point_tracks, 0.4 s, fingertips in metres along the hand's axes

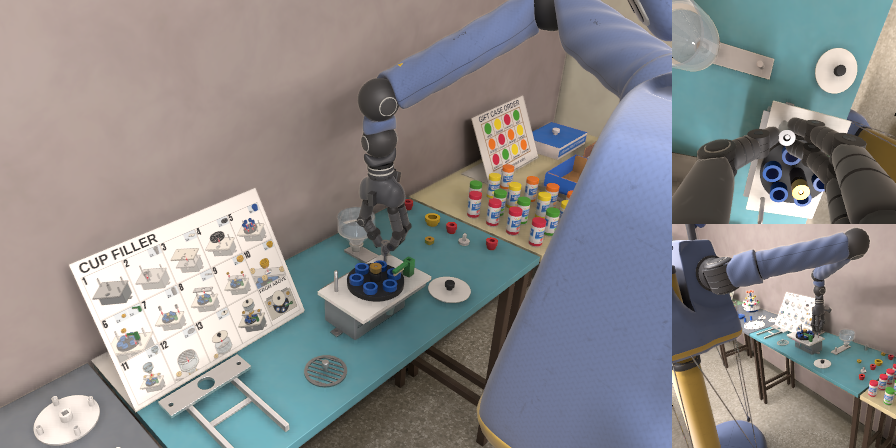R 116 42 1464, 8 86 51, 82 23 -52, 7, tips 0 -16 176, 15 14 178, -15 14 178. Base. Camera 961, -1 -86 -52
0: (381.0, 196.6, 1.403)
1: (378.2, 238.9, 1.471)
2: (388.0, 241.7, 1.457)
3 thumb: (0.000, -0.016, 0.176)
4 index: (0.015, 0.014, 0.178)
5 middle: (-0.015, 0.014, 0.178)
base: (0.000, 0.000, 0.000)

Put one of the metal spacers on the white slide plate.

0: (380.9, 200.2, 1.408)
1: (379.4, 242.6, 1.475)
2: (386.5, 244.7, 1.464)
3 thumb: (0.000, -0.005, 0.171)
4 index: (0.015, 0.004, 0.174)
5 middle: (-0.015, 0.006, 0.175)
